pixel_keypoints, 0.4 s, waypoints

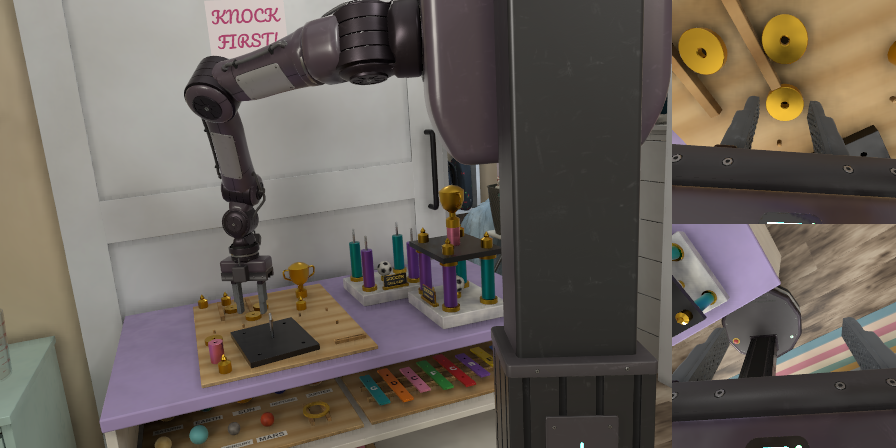R 503 -150 1087, 9 97 20, 99 -7 -14, 110. L -196 196 1232, 9 97 21, 97 -4 -26, 46. Base. Camera 459, -9 -97 -21

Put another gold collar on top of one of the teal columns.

R741301500709394500774386500 L410558502430631502404631502 B500500500
